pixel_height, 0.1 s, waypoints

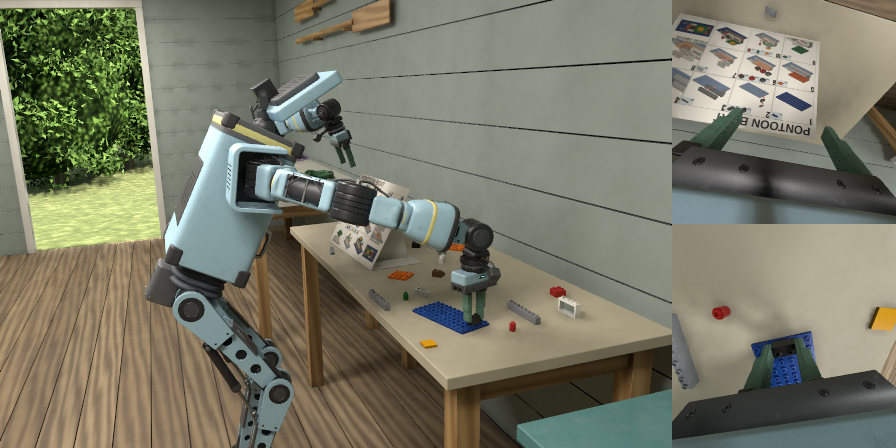R 322 575 1377, 0 100 0, -84 0 -54, 30. L 31 289 2219, 30 95 9, -29 0 96, 110. Base. Camera 615, -1 23 97, 100 4 0

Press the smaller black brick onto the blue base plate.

R473315035500500500470 L346161327500500501500 B500500500
